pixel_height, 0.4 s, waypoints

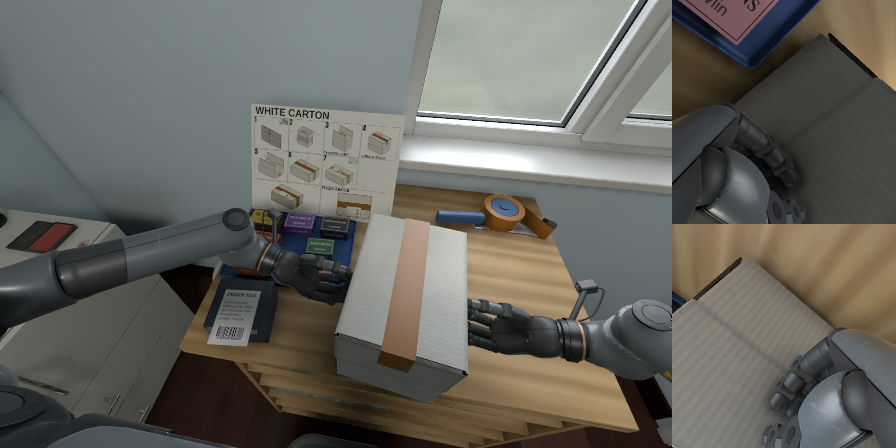R 233 472 224, -91 -31 28, -29 95 10, 12, tips 17 32 124, 25 60 124, 6 61 125, -14 62 121. L 19 472 290, 91 -31 -27, -29 -95 10, 11, tips 17 -32 124, 25 -59 124, 6 -61 124, -14 -62 121. Base. Camera 620, 0 74 67, 100 0 0

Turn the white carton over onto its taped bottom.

R475295195515499498505t500500500i501508502m500502501r500500500 L349261196513501492505t500500500i501491503m500498501r500499500
